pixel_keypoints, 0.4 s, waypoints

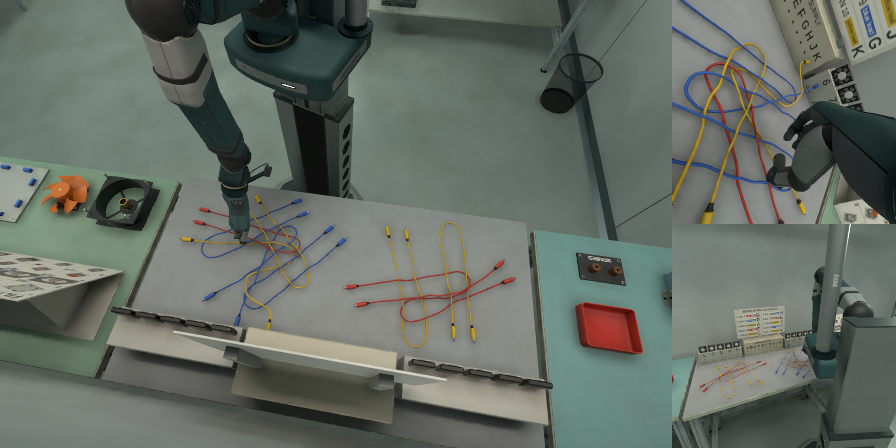R -268 12 978, -26 34 90, 12 94 -32, 14, tips 17 26 106, 18 68 108, 6 44 74. Base. Camera 943, -1 -44 -90

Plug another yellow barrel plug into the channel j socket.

R393441562408467555403477557t500500500m500500500 B500500500
